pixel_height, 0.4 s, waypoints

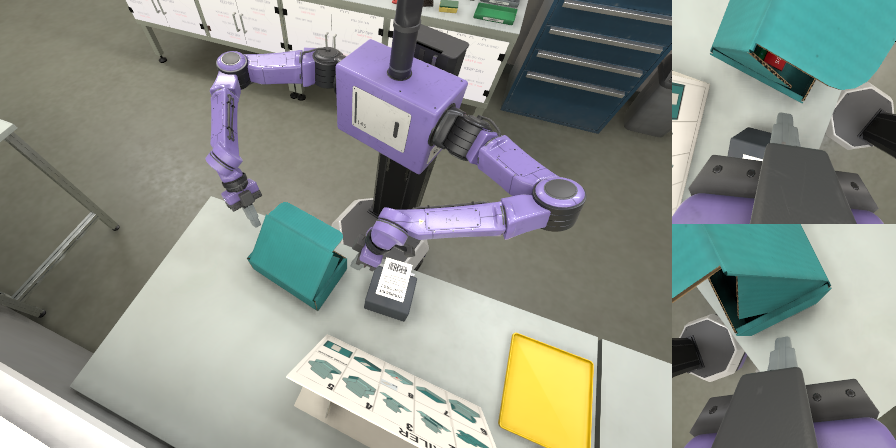R -264 863 525, 25 88 -41, -77 -8 -64, 0. L 37 855 381, -37 93 -3, 27 13 95, 0. Base. Camera 958, -2 86 51, 100 2 0

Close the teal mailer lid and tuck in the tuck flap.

R241223123511521468580 L360249134514465487500 B500500500
